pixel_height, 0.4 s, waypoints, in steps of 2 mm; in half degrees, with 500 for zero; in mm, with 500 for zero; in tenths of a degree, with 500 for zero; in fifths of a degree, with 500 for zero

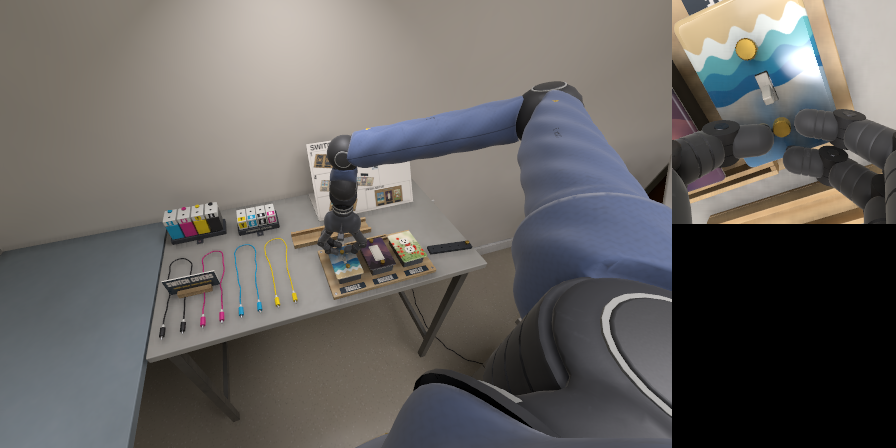R 17 715 627, -1 100 0, -99 -1 14, 10, tips 0 -19 158, 15 17 160, -15 10 157. Base. Head -32 43. Camera 1636, 0 69 73, 100 0 0

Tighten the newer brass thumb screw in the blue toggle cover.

R339250461501411499502t500500500i500500500m500505502 B500500500
